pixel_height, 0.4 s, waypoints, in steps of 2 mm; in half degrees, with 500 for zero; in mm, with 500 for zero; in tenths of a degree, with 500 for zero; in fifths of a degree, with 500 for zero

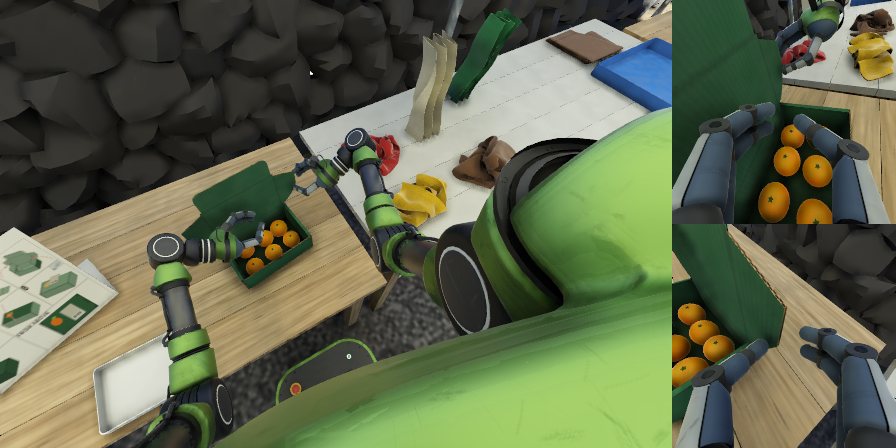R -125 715 573, -86 48 18, 8 -22 97, 34, tips 0 -26 146, 12 25 146, -12 25 147. L -232 690 398, 46 37 81, 78 26 -57, 20, tips 0 19 145, 12 -18 147, -12 -18 147. Base. Head -29 60. Camera 1669, 0 87 49, 100 0 0

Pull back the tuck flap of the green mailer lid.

R296179477500500500501t500500500i500500501m500500500 L247220496472471455501t500500500i500500500m500500500 B500500500
